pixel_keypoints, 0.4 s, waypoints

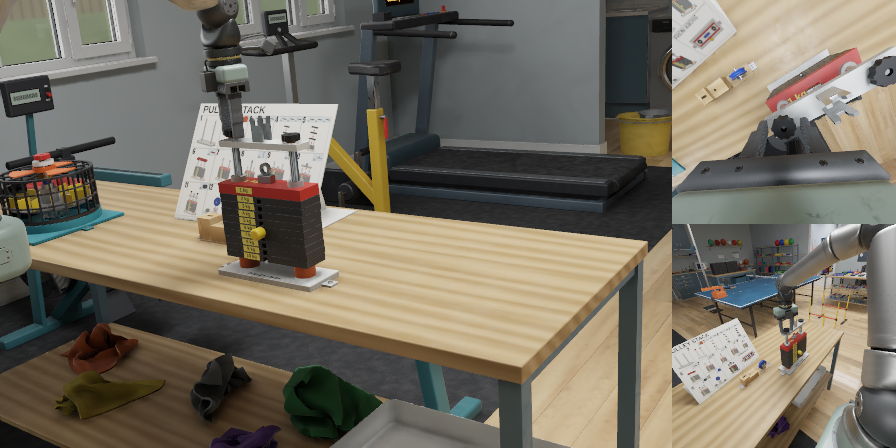R -192 -175 1479, 9 95 29, 46 22 -86, 46. Base. Camera 1294, -9 -95 -28

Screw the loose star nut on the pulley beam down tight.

R388262500395358487399360513 B500500500
